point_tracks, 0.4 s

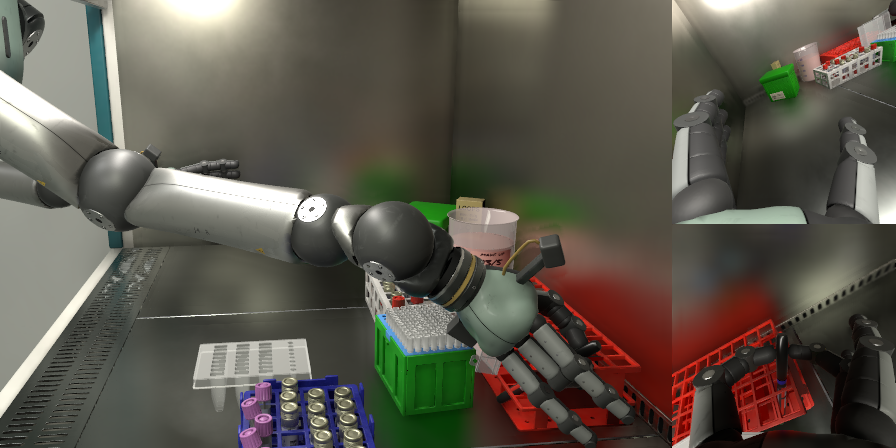R 253 136 631, 85 51 12, -20 53 -83, 11, tips 0 -17 128, 23 79 145, 0 12 130, -23 78 145. L -208 -46 1141, 99 10 -11, -15 65 -75, 126, tips 0 76 145, 23 -74 147, 0 -74 147, -23 -74 147. Camera 374, 0 -97 -25
0: (489.4, 299.6, 0.617)
1: (586.1, 348.7, 0.644)
2: (590.1, 370.8, 0.619)
3: (0.000, -0.017, 0.128)
4: (0.023, 0.079, 0.145)
5: (0.000, 0.012, 0.130)
6: (-0.023, 0.078, 0.145)
10: (156.0, 191.2, 1.154)
11: (207.5, 223.7, 1.086)
12: (230.7, 173.5, 1.195)
13: (0.000, 0.076, 0.145)
14: (0.023, -0.074, 0.147)
15: (0.000, -0.074, 0.147)
16: (-0.023, -0.074, 0.147)

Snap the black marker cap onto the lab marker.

0: (490.2, 301.3, 0.614)
1: (585.6, 346.1, 0.647)
2: (591.2, 373.4, 0.616)
3: (0.000, -0.019, 0.129)
4: (0.023, 0.099, 0.133)
5: (0.000, 0.018, 0.131)
6: (-0.023, 0.099, 0.132)
10: (156.1, 191.3, 1.154)
11: (207.6, 223.8, 1.086)
12: (230.8, 173.6, 1.195)
